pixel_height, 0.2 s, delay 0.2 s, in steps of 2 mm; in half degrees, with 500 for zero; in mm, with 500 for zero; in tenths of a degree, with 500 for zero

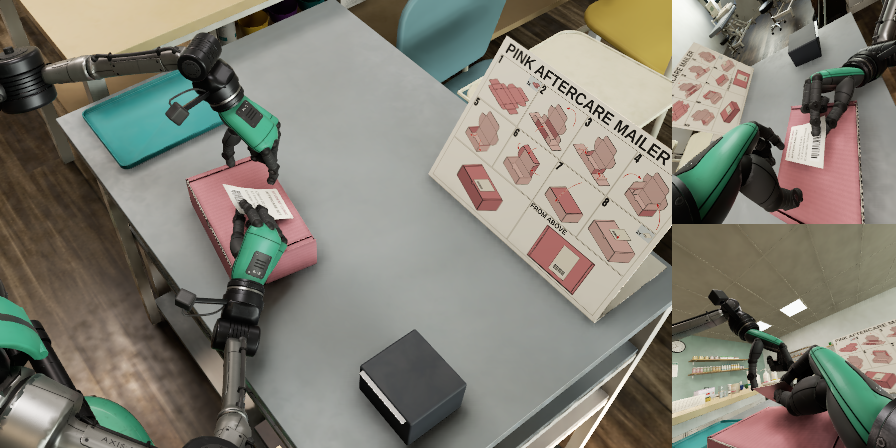R -157 953 806, -27 14 95, 62 -73 29, 0, tips 16 40 124, 17 52 125, 7 45 65, -10 43 58, -21 41 53. L -149 941 883, -13 99 6, -90 -14 40, 42, tips 15 -8 124, 15 -86 125, 6 -44 74, -10 -40 66, -21 -39 60. Base. Camera 1895, 0 78 63, 100 0 0

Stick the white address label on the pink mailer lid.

R240213465493500512500t501505499i501495498m500500500r500500500l500500500 L256184465508513517501t500500500i500500500m500500500r500500500l500500500 B500500500
